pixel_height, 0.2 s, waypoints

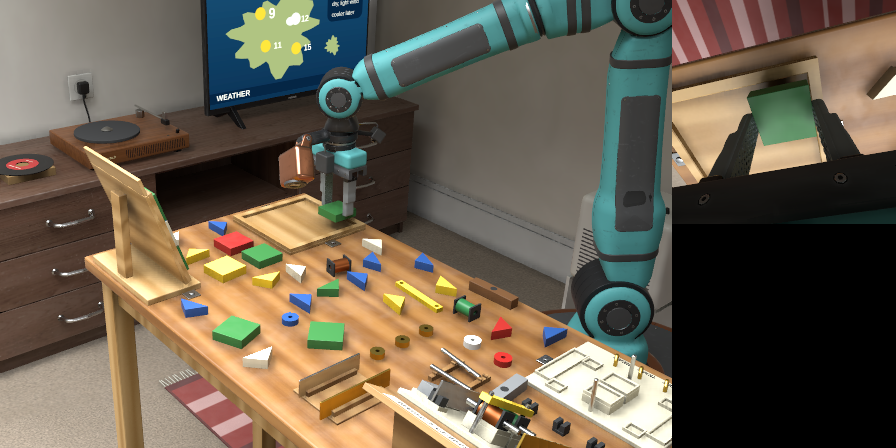R 23 652 1504, 0 100 -1, 65 -1 -76, 52. Base. Camera 702, 1 42 91, 100 -3 0

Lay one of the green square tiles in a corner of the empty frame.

R336207044500499500490 B500500500
